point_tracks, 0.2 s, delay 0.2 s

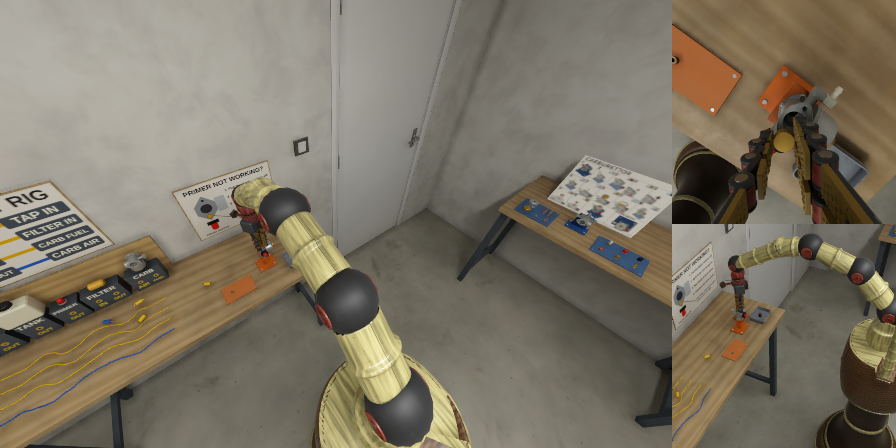R -336 93 1059, 0 71 71, 25 -68 69, 20. Base. Camera 1840, 1 -70 -71
0: (253.2, 224.9, 0.974)
1: (257.5, 247.2, 1.045)
2: (261.7, 240.5, 1.073)
base: (0.000, 0.000, 0.000)

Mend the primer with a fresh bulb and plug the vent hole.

0: (253.4, 224.8, 0.975)
1: (257.0, 245.6, 1.052)
2: (262.6, 241.5, 1.069)
